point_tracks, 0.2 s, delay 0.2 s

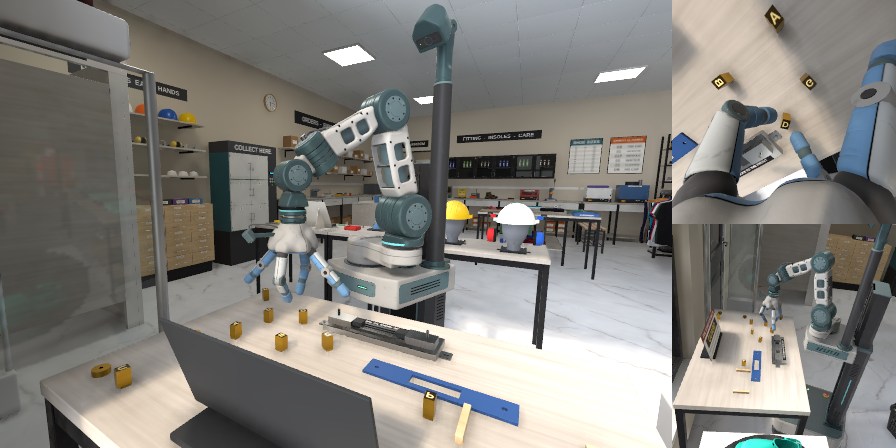R -96 154 723, -1 99 12, 38 -11 92, 32, tips 0 -25 157, 124 0 138, 0 26 158, -124 0 138. Base. Camera 324, 1 -99 -12
0: (292.3, 238.6, 0.708)
1: (286.9, 294.1, 0.699)
2: (298.4, 287.1, 0.747)
3: (0.000, -0.025, 0.157)
4: (0.124, 0.000, 0.138)
5: (0.000, 0.026, 0.158)
6: (-0.124, 0.000, 0.138)
base: (0.000, 0.000, 0.000)

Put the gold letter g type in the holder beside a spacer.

0: (268.6, 246.9, 0.726)
1: (263.1, 301.2, 0.716)
2: (274.6, 293.8, 0.765)
4: (0.124, 0.000, 0.139)
